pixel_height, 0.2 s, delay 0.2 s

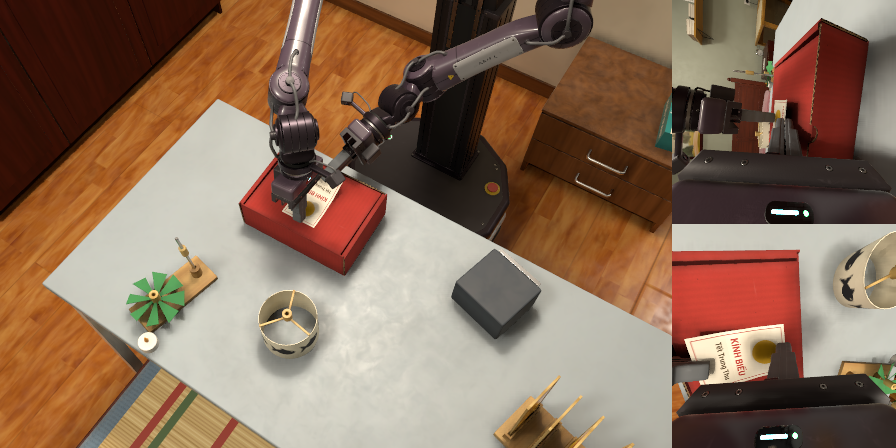R -96 1111 664, -4 97 -22, -50 -21 -84, 0. L -42 1107 754, -71 33 -62, 18 94 29, 0. Base. Camera 1205, -2 87 50, 100 2 0

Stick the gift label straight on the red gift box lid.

R299214091500500500500 L326174098500500500509 B500500500
